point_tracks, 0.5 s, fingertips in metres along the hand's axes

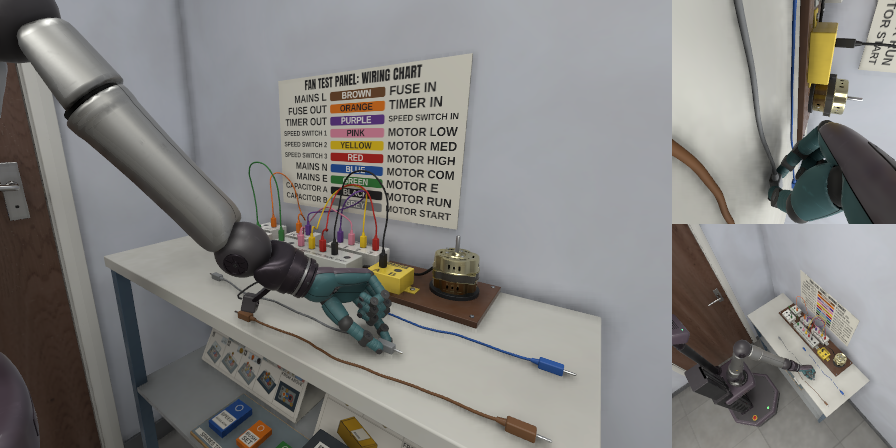R 65 169 493, 63 71 -31, 61 -21 76, 3, tips 15 34 125, 16 59 126, 7 44 74, -10 40 66, -21 39 60. Base. Camera 302, 0 -97 -25
0: (328.2, 276.0, 0.531)
1: (375.0, 342.0, 0.485)
2: (382.9, 334.8, 0.502)
3 thumb: (0.015, 0.034, 0.125)
4 index: (0.016, 0.059, 0.126)
5 middle: (0.007, 0.044, 0.074)
6 ring: (-0.010, 0.040, 0.066)
7 little: (-0.021, 0.039, 0.060)
base: (0.000, 0.000, 0.000)

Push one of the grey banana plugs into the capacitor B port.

0: (326.0, 266.8, 0.530)
1: (373.2, 331.7, 0.485)
2: (380.2, 325.6, 0.500)
3 thumb: (0.016, 0.046, 0.121)
4 index: (0.018, 0.047, 0.122)
5 middle: (0.007, 0.044, 0.070)
6 ring: (-0.010, 0.040, 0.062)
7 little: (-0.020, 0.040, 0.056)
